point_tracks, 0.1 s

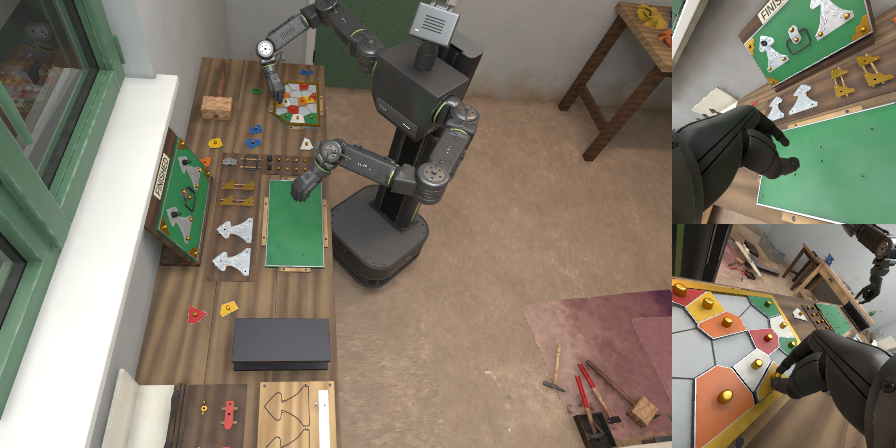R -234 -508 1814, -9 60 79, 51 71 -48, 1, tips 12 29 105, 13 48 106, 6 37 54, -8 35 48, -18 35 44. L -112 -88 1409, -11 57 81, 84 -38 38, 10, tips 13 -24 105, 13 -56 105, 5 -36 62, -8 -34 56, -18 -33 50. Base. Camera 1251, 11 -57 -81
0: (277.9, 74.0, 1.719)
1: (277.0, 97.9, 1.819)
2: (279.3, 100.9, 1.809)
3: (0.012, 0.029, 0.105)
4: (0.013, 0.048, 0.106)
5: (0.006, 0.037, 0.054)
6: (-0.008, 0.035, 0.048)
7: (-0.018, 0.035, 0.044)
10: (302.0, 170.4, 1.312)
11: (304.1, 193.8, 1.415)
12: (296.0, 197.1, 1.404)
13: (0.013, -0.024, 0.105)
14: (0.013, -0.056, 0.105)
15: (0.005, -0.036, 0.062)
16: (-0.008, -0.034, 0.056)
17: (-0.018, -0.033, 0.050)
base: (0.000, 0.000, 0.000)

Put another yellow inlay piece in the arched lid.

0: (277.9, 74.3, 1.722)
1: (277.0, 98.2, 1.822)
2: (279.2, 101.0, 1.812)
3: (0.013, 0.037, 0.102)
4: (0.014, 0.039, 0.103)
5: (0.005, 0.037, 0.055)
6: (-0.008, 0.034, 0.049)
10: (302.0, 170.4, 1.312)
11: (304.2, 193.7, 1.415)
12: (296.0, 197.1, 1.404)
14: (0.012, -0.055, 0.105)
15: (0.005, -0.037, 0.063)
16: (-0.008, -0.033, 0.056)
